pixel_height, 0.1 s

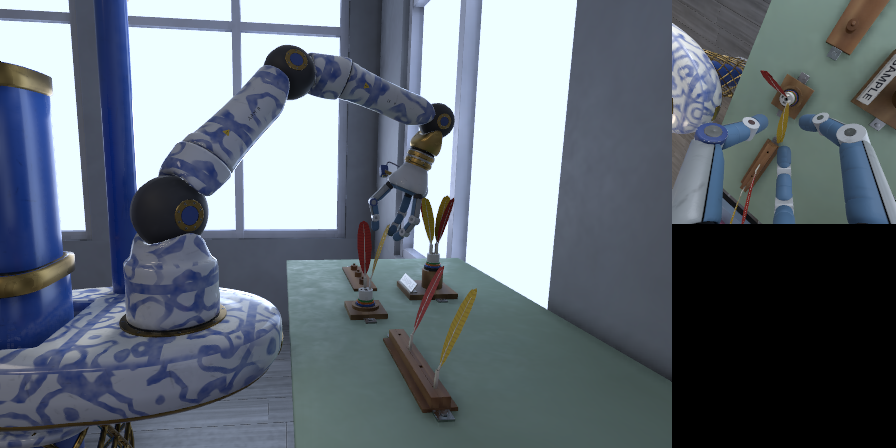R 118 156 927, -37 93 -2, 92 37 11, 41, tips 0 -29 146, 24 14 146, -25 14 146. Base. Camera 345, 0 16 99, 100 -2 0

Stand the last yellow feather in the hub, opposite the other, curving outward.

R394218212500500500501t500500500i500500500m500501500 B500500500
